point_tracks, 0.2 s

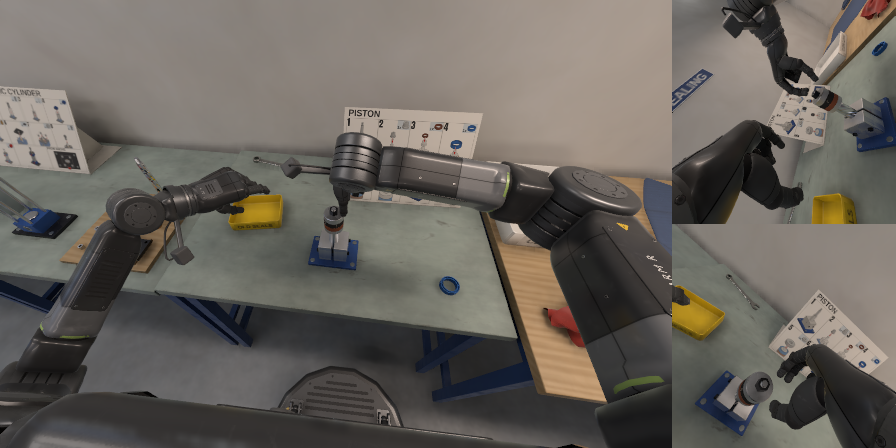R 18 -47 579, 0 63 78, 4 -78 63, 34, tips 15 22 124, 24 71 125, 7 71 125, -10 40 66, -21 39 60. L -197 -56 584, 21 5 98, -83 54 15, 43, tips 15 -7 125, 15 -86 126, 6 -44 74, -10 -40 66, -22 -39 60. Base. Head 6 50. Camera 641, 0 -63 -78
0: (344.2, 160.5, 0.485)
1: (342.5, 211.4, 0.562)
2: (343.1, 194.6, 0.596)
3: (0.015, 0.022, 0.124)
4: (0.024, 0.071, 0.125)
5: (0.007, 0.071, 0.125)
6: (-0.010, 0.040, 0.066)
7: (-0.021, 0.039, 0.060)
10: (216.8, 190.3, 0.467)
11: (241.2, 206.6, 0.589)
12: (261.8, 192.0, 0.579)
13: (0.015, -0.007, 0.125)
14: (0.015, -0.086, 0.126)
15: (0.006, -0.044, 0.074)
16: (-0.010, -0.040, 0.066)
17: (-0.022, -0.039, 0.060)
base: (0.000, 0.000, 0.000)
head: (0.098, 0.879)

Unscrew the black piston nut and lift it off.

0: (343.7, 168.4, 0.489)
1: (342.1, 217.8, 0.566)
2: (342.7, 200.8, 0.600)
6: (-0.010, 0.040, 0.065)
10: (216.9, 190.2, 0.467)
11: (241.2, 206.6, 0.589)
12: (261.8, 191.9, 0.579)
14: (0.015, -0.086, 0.125)
15: (0.006, -0.044, 0.075)
17: (-0.021, -0.039, 0.060)
